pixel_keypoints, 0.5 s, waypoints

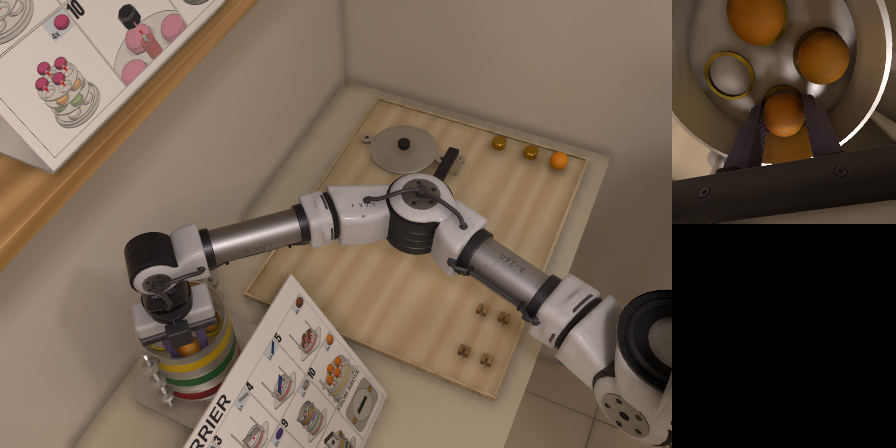R -228 190 1104, 5 62 78, 95 -28 16, 34. Base. Camera 1954, -5 -63 -78

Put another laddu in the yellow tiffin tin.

R335620500331691499375671501
